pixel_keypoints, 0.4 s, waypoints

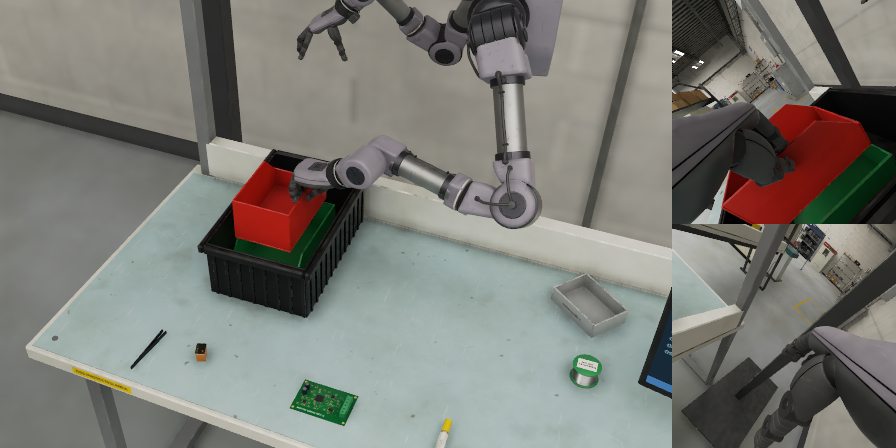R -36 -457 2255, 0 77 63, -99 -10 12, 96, tips 15 -12 123, 26 105 124, 5 106 125, -16 106 122, -40 102 103. L -67 -68 1910, -27 61 74, 78 59 -21, 0, tips 15 -40 124, 21 -54 126, 5 -52 124, -11 -49 122, -29 -50 108. Base. Camera 1370, 0 -77 -64

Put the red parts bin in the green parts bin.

R486186500 L484420511474475510468468511t506460477i498527486m500511493r501506496l499501500 B500500500
